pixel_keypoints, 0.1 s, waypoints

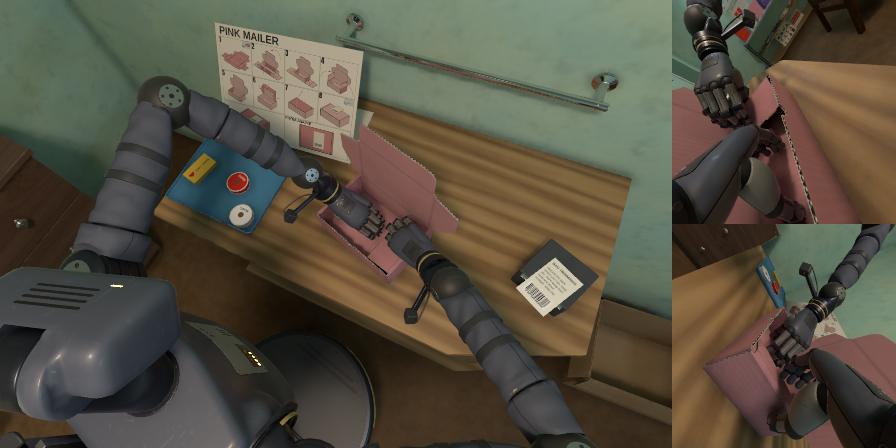R 169 45 932, 25 -11 96, -79 -59 14, 49, tips 15 15 124, 21 79 126, 4 78 125, -13 78 122, -28 80 109. L 58 4 1021, 27 26 93, -76 -53 37, 82, tips 13 4 124, 20 -93 125, 4 -94 125, -13 -95 122, -28 -95 107. Base. Camera 945, -12 -42 -90

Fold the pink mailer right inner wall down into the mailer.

R564537511582539506560515510t500504500i500499500r500495500l500495500 L510485521507490517535519521t502496501i502499500m500500500r500500500l500500500 B500500500
